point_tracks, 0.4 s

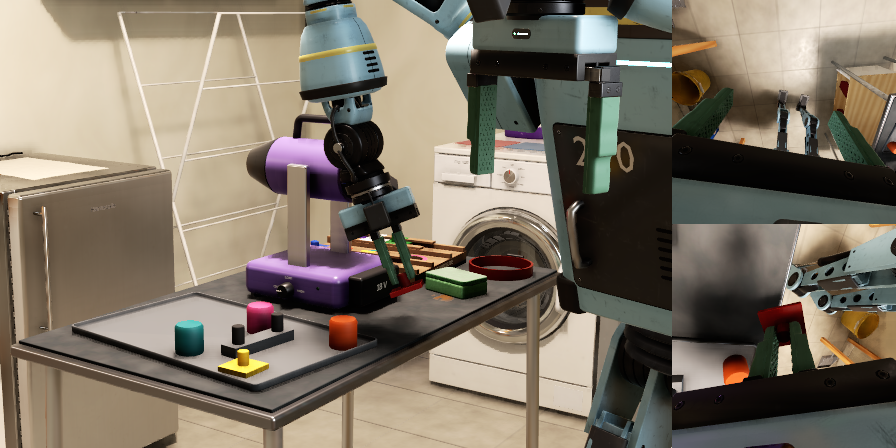R 99 75 1583, 35 94 1, 93 -34 -16, 15. L 161 -45 847, -1 98 20, -61 -16 78, 110. Base. Camera 483, 0 -98 -20
0: (373.0, 197.9, 1.581)
1: (389.8, 276.5, 1.586)
2: (411.3, 268.9, 1.580)
10: (542.2, 15.1, 0.823)
11: (477.5, 158.0, 0.897)
12: (600.3, 177.4, 0.796)
base: (0.000, 0.000, 0.000)

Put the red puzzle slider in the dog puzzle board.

0: (407.7, 199.5, 1.650)
1: (431.7, 271.6, 1.664)
2: (448.0, 264.8, 1.654)
10: (542.2, 15.1, 0.823)
11: (477.4, 158.0, 0.897)
12: (600.3, 177.3, 0.796)
